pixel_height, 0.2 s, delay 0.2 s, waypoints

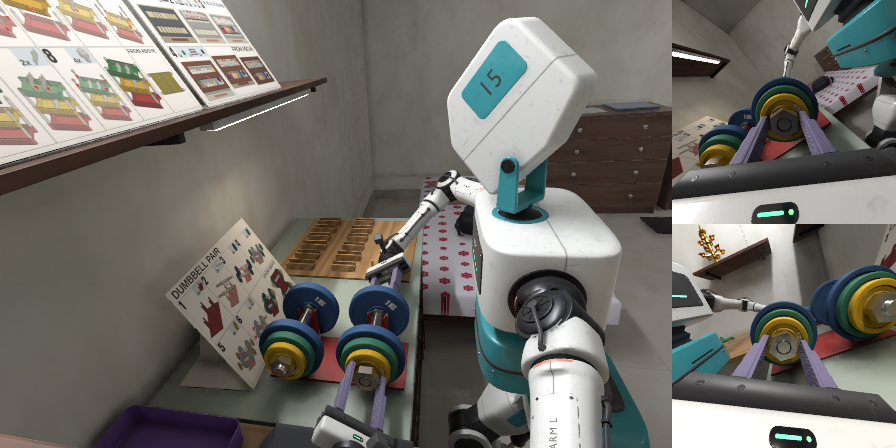R 62 596 866, -23 0 -97, -85 49 20, 56. L 0 595 594, 22 0 98, 85 50 -19, 58. Base. Camera 695, -4 40 92, 99 10 0

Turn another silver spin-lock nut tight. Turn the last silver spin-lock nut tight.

R381297099510500545500 L365376100489500455504 B500500500
